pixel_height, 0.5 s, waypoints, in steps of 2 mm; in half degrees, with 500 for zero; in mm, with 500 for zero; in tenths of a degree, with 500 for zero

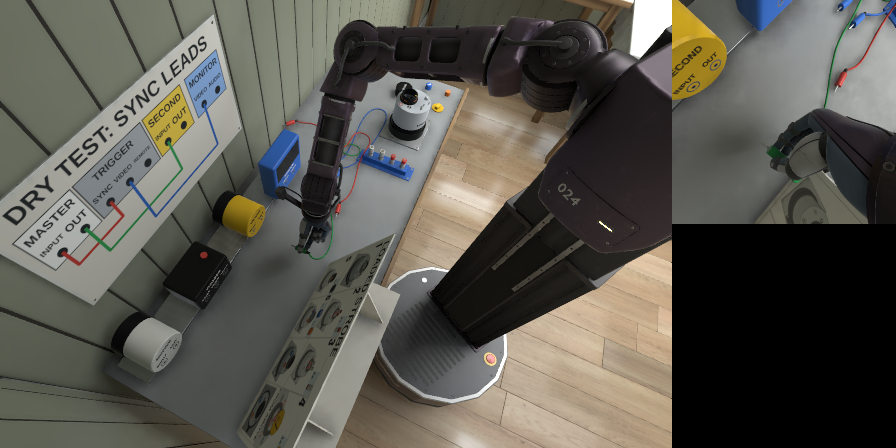R -43 802 384, -32 71 -63, 30 71 64, 7, tips 13 29 104, 19 50 105, 5 49 105, -8 35 47, -18 36 42. Base. Camera 1644, 4 87 49, 100 -5 0

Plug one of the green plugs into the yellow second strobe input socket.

R299248415500500500493t502520492i498491496m499491496r500499501l500500500 B500500500
